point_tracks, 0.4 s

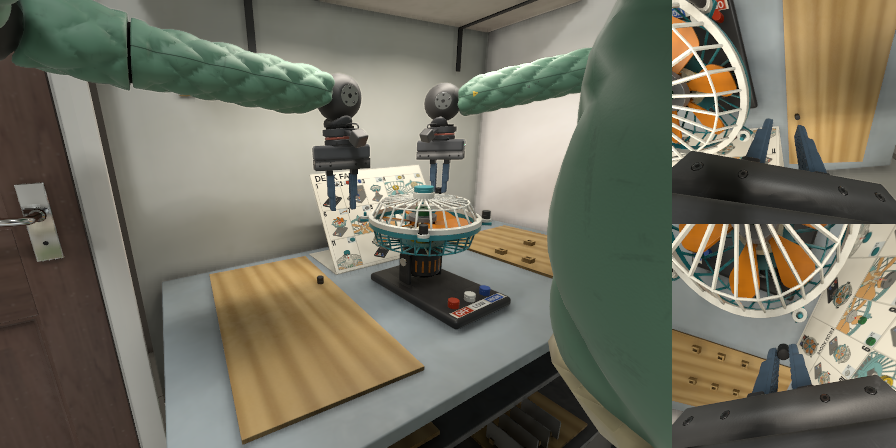R 268 -95 823, 4 97 26, -89 -9 45, 15. L 14 -42 665, 4 97 26, -99 8 -14, 31. Base. Camera 1139, -3 -96 -26
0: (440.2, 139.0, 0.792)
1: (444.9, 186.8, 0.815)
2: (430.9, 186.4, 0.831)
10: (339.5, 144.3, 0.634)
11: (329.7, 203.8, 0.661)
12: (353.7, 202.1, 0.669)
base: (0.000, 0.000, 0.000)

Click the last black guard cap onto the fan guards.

0: (423.1, 138.0, 0.775)
1: (425.7, 186.6, 0.804)
2: (417.4, 186.6, 0.809)
10: (315.8, 189.3, 0.696)
11: (308.1, 242.8, 0.717)
12: (328.8, 239.1, 0.738)
base: (0.000, 0.000, -0.001)
